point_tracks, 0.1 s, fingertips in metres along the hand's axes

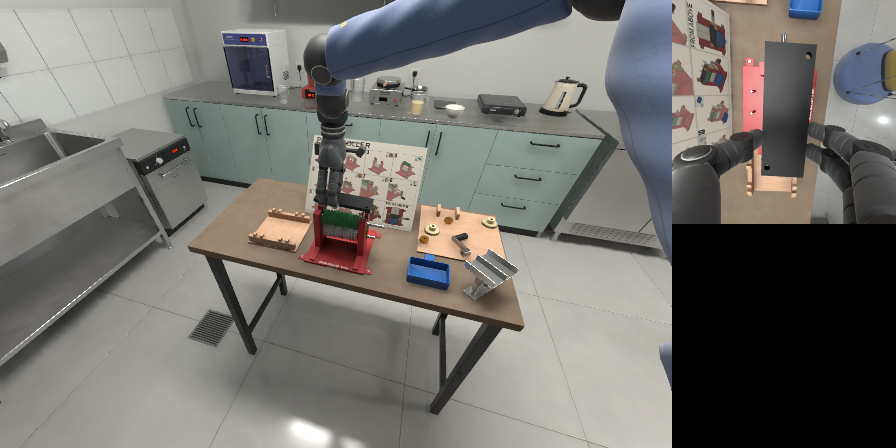R -7 -86 783, 1 78 63, -29 60 -75, 52, tips 0 -37 176, 15 38 178, -15 38 178. Base. Head 2 39. Camera 649, 0 -77 -63
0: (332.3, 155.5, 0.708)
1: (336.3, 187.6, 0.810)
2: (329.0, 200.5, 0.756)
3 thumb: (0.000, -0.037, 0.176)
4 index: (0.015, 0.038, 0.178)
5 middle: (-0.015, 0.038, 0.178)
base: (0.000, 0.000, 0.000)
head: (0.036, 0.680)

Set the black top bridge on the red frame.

0: (331.6, 156.2, 0.719)
1: (334.9, 189.0, 0.816)
2: (329.3, 199.1, 0.773)
3 thumb: (0.000, -0.018, 0.171)
4 index: (0.015, 0.022, 0.175)
5 middle: (-0.015, 0.022, 0.175)
